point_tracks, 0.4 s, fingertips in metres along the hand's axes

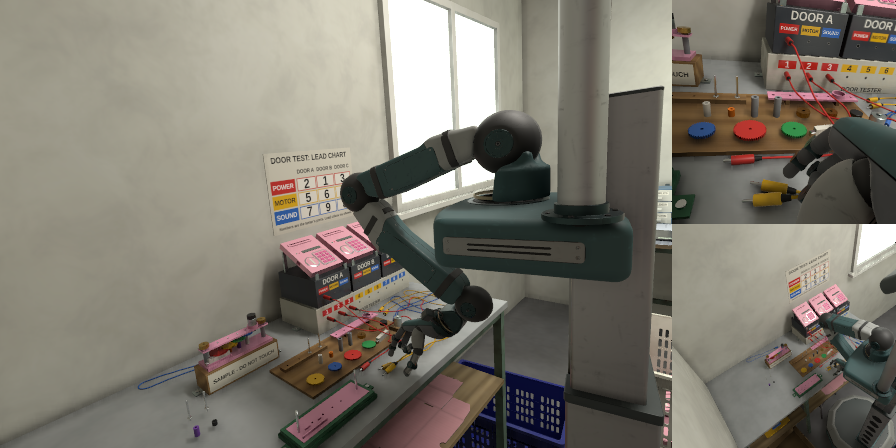R 152 328 866, -45 89 1, -28 -16 95, 47, tips 15 4 124, 15 90 124, 6 43 74. Camera 527, -10 -98 -18
0: (421.1, 315.2, 0.864)
1: (404.7, 367.1, 0.834)
2: (392.3, 352.7, 0.898)
3 thumb: (0.015, 0.004, 0.124)
4 index: (0.015, 0.090, 0.124)
5 middle: (0.006, 0.043, 0.074)

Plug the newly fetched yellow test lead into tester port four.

0: (419.3, 314.7, 0.873)
1: (401.3, 365.2, 0.846)
2: (389.8, 350.3, 0.909)
3 thumb: (0.015, 0.004, 0.123)
4 index: (0.015, 0.089, 0.124)
